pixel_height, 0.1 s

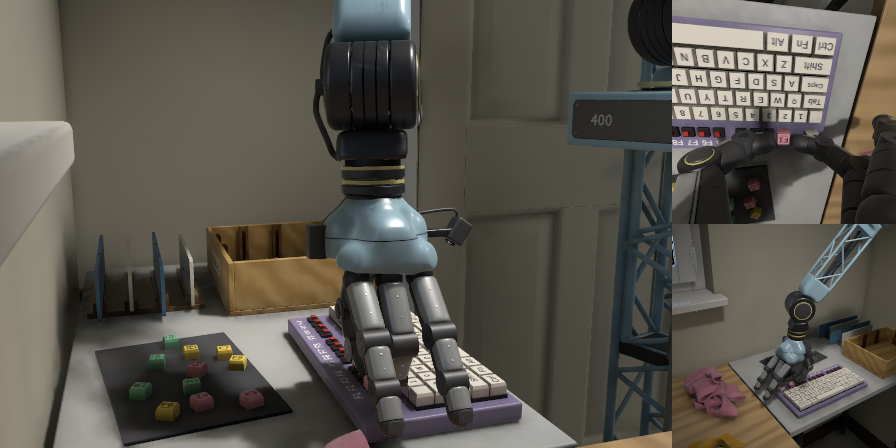R 37 268 633, 1 100 -7, 30 -7 -95, 19, tips 0 -22 158, 30 116 164, 0 20 160, -30 115 165. Base. Camera 306, 0 18 98, 100 0 0

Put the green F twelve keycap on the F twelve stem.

R374374039500500500501t500500500i500508493m500500500r500509493 B500500500
